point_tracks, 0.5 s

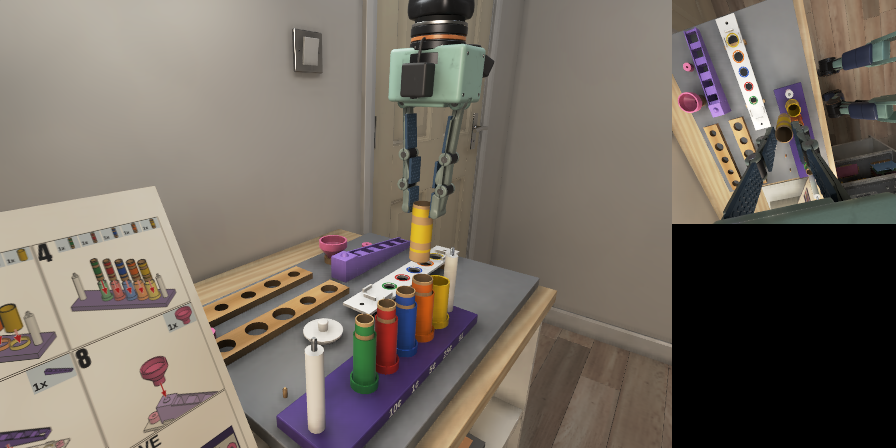R 118 -34 502, -1 94 33, 74 23 -63, 28. Base. Camera 345, -1 -95 -32
0: (431.6, 102.9, 0.463)
1: (407.9, 194.1, 0.518)
2: (440.0, 200.7, 0.487)
base: (0.000, 0.000, 0.000)

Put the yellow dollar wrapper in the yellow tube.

0: (449.5, 123.5, 0.461)
1: (424.8, 213.3, 0.515)
2: (458.2, 220.5, 0.485)
